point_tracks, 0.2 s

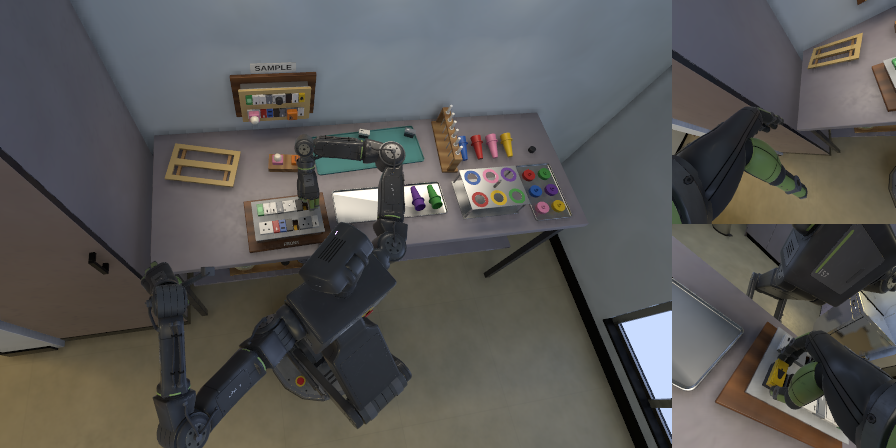R -90 -90 1464, -10 42 90, 20 90 -39, 39, tips 14 19 125, 23 73 126, 6 74 126, -10 43 56, -22 41 51. L -435 164 1060, -11 42 90, 63 73 -27, 96, tips 15 12 123, 21 -106 124, 4 -106 125, -13 -107 122, -28 -104 102. Base. Camera 1377, 11 -42 -90
0: (312.2, 182.4, 1.355)
1: (309.3, 191.9, 1.475)
2: (312.1, 205.8, 1.452)
3: (0.014, 0.019, 0.125)
4: (0.023, 0.073, 0.126)
5: (0.006, 0.074, 0.126)
6: (-0.010, 0.043, 0.056)
7: (-0.022, 0.041, 0.051)
10: (160.3, 269.9, 0.952)
11: (184.6, 300.8, 1.045)
12: (162.2, 267.5, 1.075)
13: (0.015, 0.012, 0.123)
14: (0.021, -0.106, 0.124)
15: (0.004, -0.106, 0.125)
16: (-0.013, -0.107, 0.122)
17: (-0.028, -0.104, 0.102)
base: (0.000, 0.000, 0.000)

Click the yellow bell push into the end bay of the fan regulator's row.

0: (312.1, 183.7, 1.363)
1: (309.5, 194.8, 1.481)
2: (311.6, 205.1, 1.463)
3: (0.019, 0.066, 0.105)
4: (0.021, 0.047, 0.118)
5: (0.005, 0.049, 0.116)
6: (-0.010, 0.043, 0.055)
7: (-0.021, 0.041, 0.051)
10: (160.3, 270.0, 0.952)
11: (184.6, 300.9, 1.045)
12: (162.2, 267.5, 1.075)
